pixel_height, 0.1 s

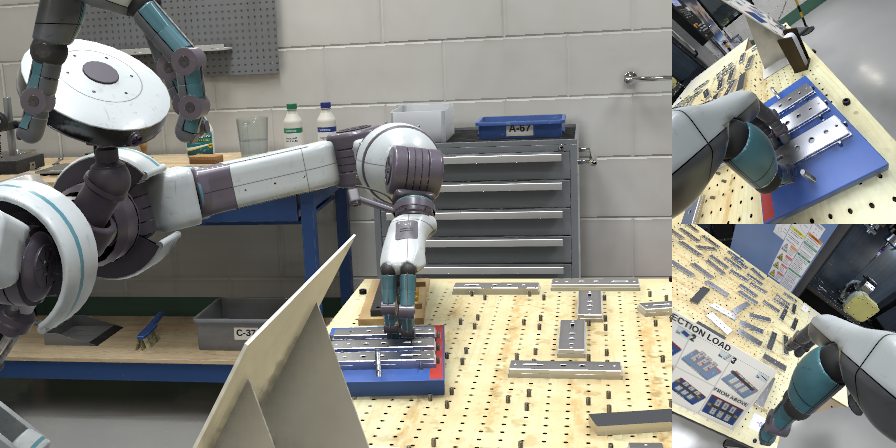R -191 78 903, 0 100 0, 98 0 -22, 119, tips 21 -14 152, 30 130 154, 6 130 155. L 73 477 1608, -1 100 -4, 11 4 99, 32, tips 22 -33 152, 34 -86 154, 9 -86 154. Camera 521, -1 19 98, 100 6 0

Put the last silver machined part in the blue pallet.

R109119444500500500500t500500500i500500500m500500500 L401327042504500501485t503471490i499516495m499515494
